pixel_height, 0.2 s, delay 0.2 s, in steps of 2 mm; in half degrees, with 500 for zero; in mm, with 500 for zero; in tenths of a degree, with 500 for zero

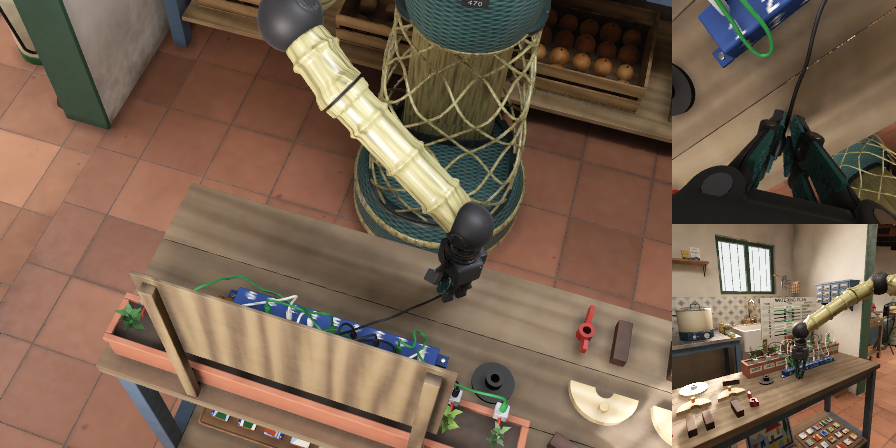R 231 1443 728, -1 100 -3, -36 2 93, 11. Base. Camera 2308, 0 85 52, 100 0 0

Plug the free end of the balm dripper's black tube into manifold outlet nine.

R428271456486478523489 B500500500
